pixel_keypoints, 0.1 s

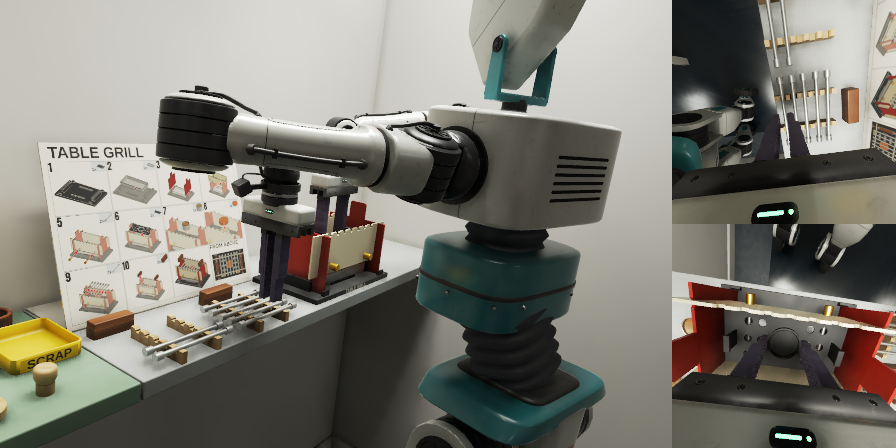R -18 45 1229, -12 97 23, -56 12 -82, 60. L -117 123 951, -11 97 21, -82 -21 53, 14. Base. Camera 397, 12 -97 -21

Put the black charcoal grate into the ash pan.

R497454501500526498482532504 L440504500 B500500500
